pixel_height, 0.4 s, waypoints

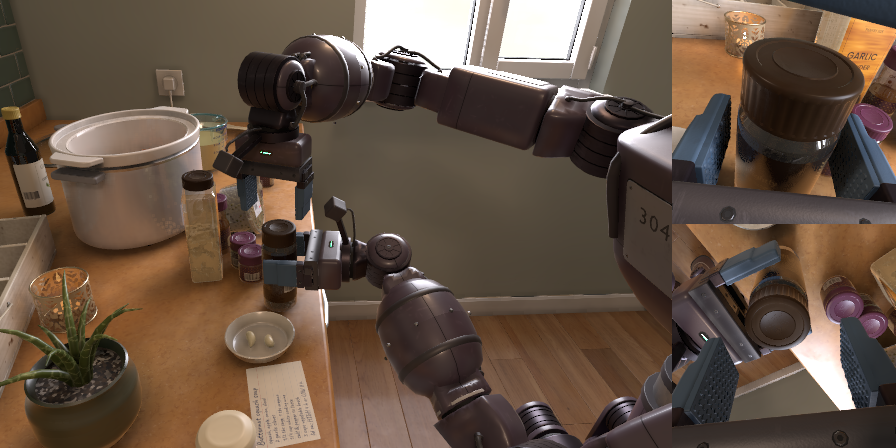R -76 304 613, 0 100 0, -96 0 28, 74. L -78 398 612, -100 4 5, 5 0 100, 70. Camera 484, 2 48 88, 100 -4 0

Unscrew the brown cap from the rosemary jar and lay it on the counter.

R274202180 L275256086500500500473
